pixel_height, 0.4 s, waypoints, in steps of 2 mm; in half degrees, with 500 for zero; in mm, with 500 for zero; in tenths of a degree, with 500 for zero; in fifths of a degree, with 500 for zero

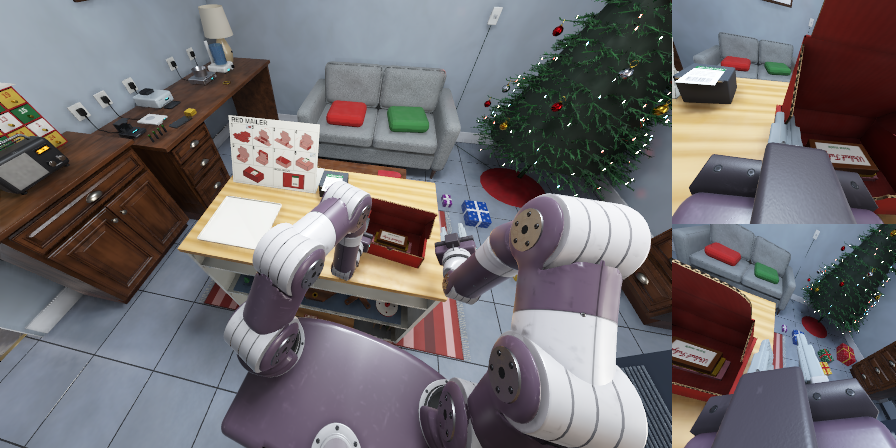R 351 542 402, 32 29 90, 82 -55 -12, 36. L 108 646 521, 39 14 91, 92 2 -39, 2. Base. Head 21 52. Camera 1544, 0 78 62, 100 0 0

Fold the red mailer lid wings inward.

R459213533483489470500 L364221448498500499498 B500500500 E499500
